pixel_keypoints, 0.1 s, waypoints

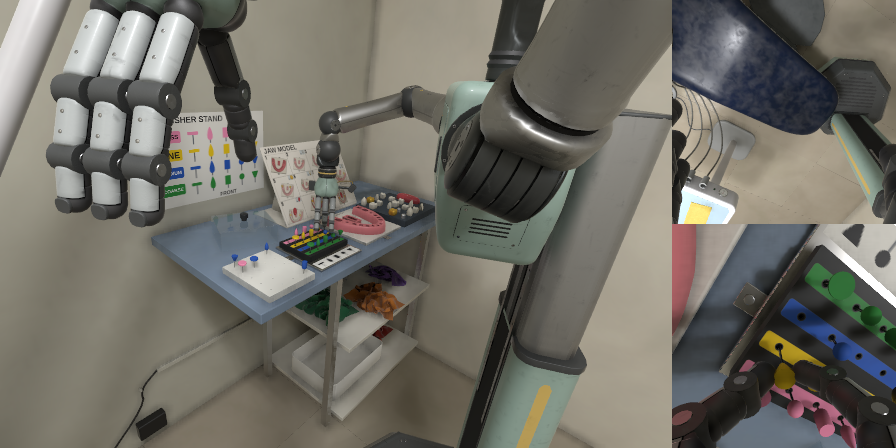R -37 -11 1177, -6 96 28, 0 28 -96, 10, tips 0 -14 145, 23 82 143, 0 13 146, -23 82 143. L -100 -45 251, -7 92 39, 25 -36 90, 126, tips 0 76 145, 23 -74 147, 0 -74 147, -23 -74 147. Base. Camera 520, 7 -92 -39

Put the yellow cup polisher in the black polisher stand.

R490441500488493496488494504t500505498i500500500m500493497r500500500 L341119498408380499274447498 B500500500
